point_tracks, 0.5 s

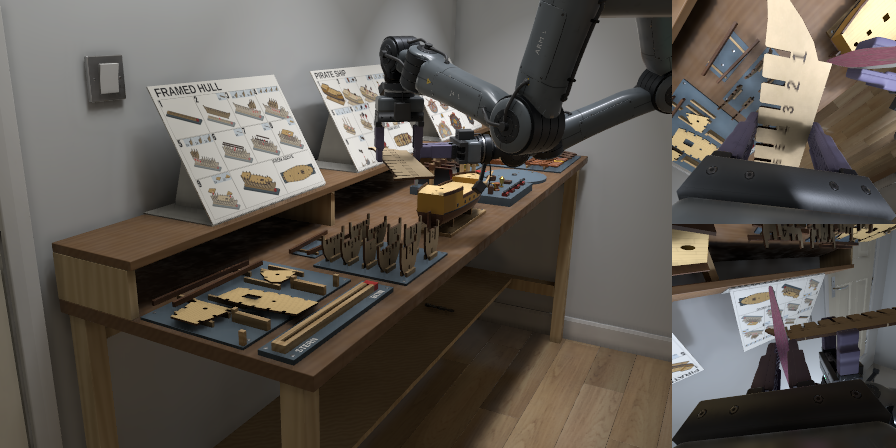R 196 -166 1488, -100 3 -7, 7 28 -96, 16. L 132 -146 1390, 0 96 28, 100 -3 8, 69. Base. Camera 1277, -1 -96 -28
0: (473.3, 148.6, 1.497)
1: (419.8, 148.5, 1.505)
2: (423.0, 151.1, 1.471)
10: (398.5, 96.8, 1.356)
11: (417.8, 153.8, 1.394)
12: (376.2, 154.5, 1.386)
base: (0.000, 0.000, 0.000)

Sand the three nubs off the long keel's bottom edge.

0: (471.8, 149.5, 1.483)
1: (418.5, 150.1, 1.485)
2: (420.3, 151.6, 1.465)
10: (398.3, 96.8, 1.356)
11: (415.4, 153.8, 1.393)
12: (378.3, 154.5, 1.387)
